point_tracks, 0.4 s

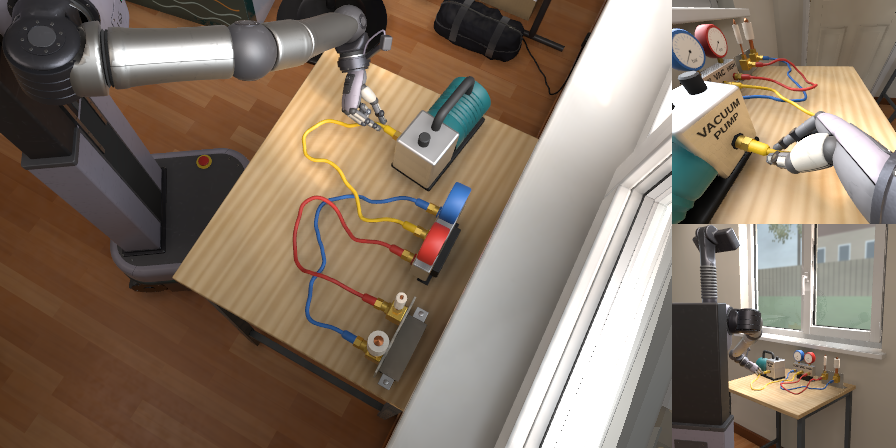R 87 -206 1184, 67 59 46, -61 78 -11, 0, tips 13 30 106, 13 47 106, 5 38 53, -8 36 47. Base. Camera 1101, -2 -34 -94
0: (338.5, 81.0, 1.128)
1: (380.5, 118.4, 1.185)
2: (374.5, 125.9, 1.183)
3: (0.013, 0.030, 0.106)
4: (0.013, 0.047, 0.106)
5: (0.005, 0.038, 0.053)
6: (-0.008, 0.036, 0.047)
base: (0.000, 0.000, 0.000)

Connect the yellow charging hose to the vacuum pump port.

0: (338.0, 80.3, 1.128)
1: (382.8, 114.2, 1.186)
2: (371.2, 128.8, 1.182)
3: (0.013, 0.018, 0.104)
4: (0.013, 0.061, 0.105)
5: (0.005, 0.036, 0.060)
6: (-0.008, 0.034, 0.055)
